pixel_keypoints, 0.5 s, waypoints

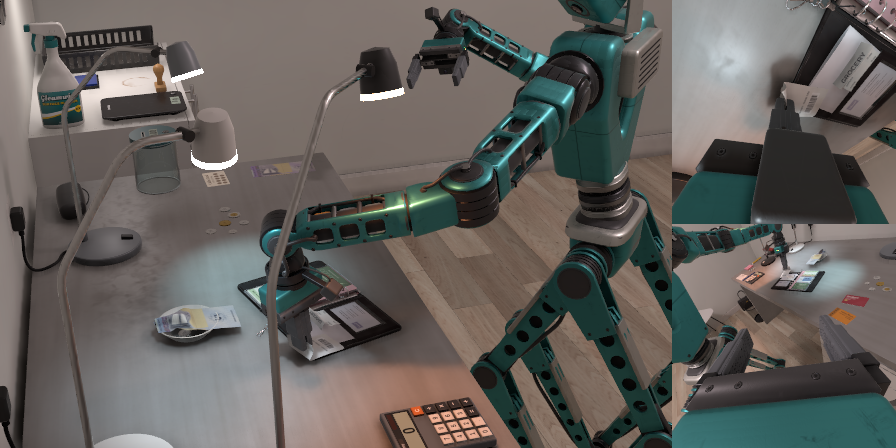R 214 -318 2119, -30 70 -65, -91 0 42, 94. L -57 191 1588, 14 84 52, 73 -44 52, 2. Camera 905, -3 -90 -44

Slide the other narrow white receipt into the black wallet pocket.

R608236500 L456587497473665501466674502
